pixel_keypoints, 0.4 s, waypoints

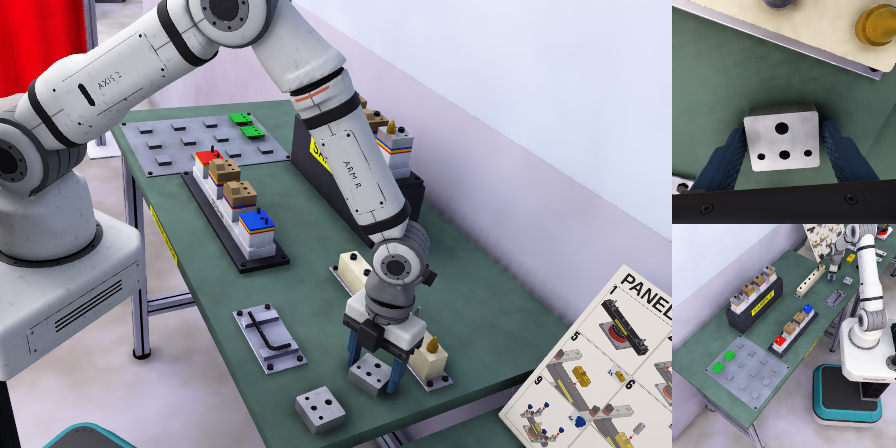R 57 224 932, -13 84 53, 78 42 -47, 64. Base. Camera 691, 13 -84 -53

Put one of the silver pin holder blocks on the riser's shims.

R550628500524706490548729510 B500500500
